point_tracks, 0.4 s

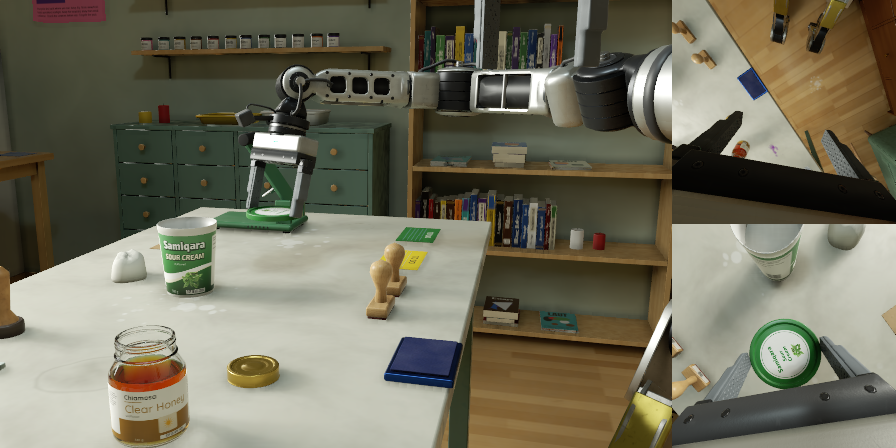R -105 -30 1138, -18 98 1, -75 -14 64, 96. L 177 -152 605, 0 98 21, 49 18 -85, 110. Camera 325, -1 -98 -21
0: (285.6, 135.6, 1.137)
1: (297.6, 209.8, 1.100)
2: (250.0, 201.4, 1.175)
10: (540.2, -90.1, 0.579)
11: (591.1, 51.1, 0.549)
12: (483.0, 55.6, 0.660)

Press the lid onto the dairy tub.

0: (262.7, 104.7, 1.074)
1: (249.6, 182.1, 1.040)
2: (240.1, 172.9, 1.140)
10: (540.0, -90.0, 0.579)
11: (590.9, 51.3, 0.549)
12: (482.9, 55.7, 0.660)
